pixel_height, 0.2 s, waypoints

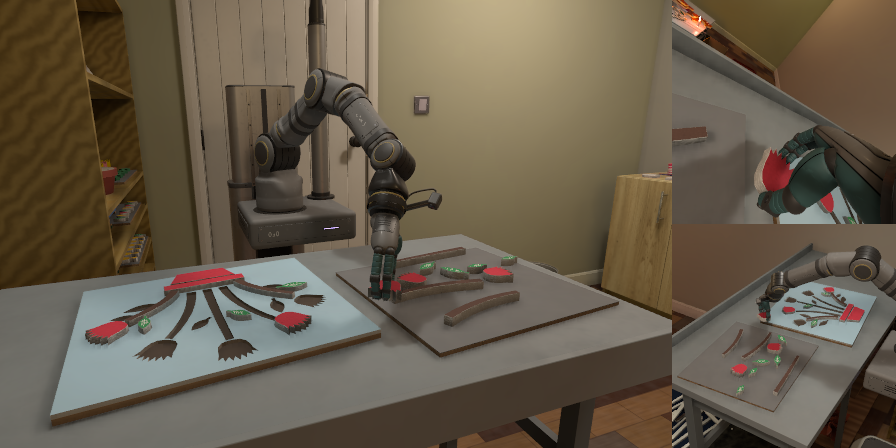R 78 262 634, 0 100 0, -31 0 -95, 49, tips 13 9 104, 18 70 105, 3 71 105. Base. Camera 329, 0 24 97, 100 2 0

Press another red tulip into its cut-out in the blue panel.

R309293070500494500498t500502500i499500500m500499500 B500499500
